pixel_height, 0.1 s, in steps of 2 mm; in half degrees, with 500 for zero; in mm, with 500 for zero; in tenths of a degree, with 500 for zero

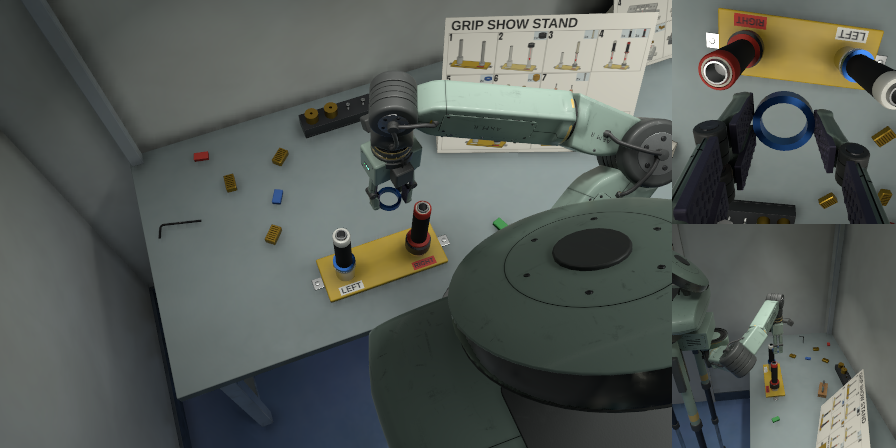R 41 861 522, 0 100 1, -90 0 -44, 43. Base. Camera 1893, -5 88 48, 100 6 0

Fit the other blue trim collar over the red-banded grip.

R403200522499512499491 B500500500
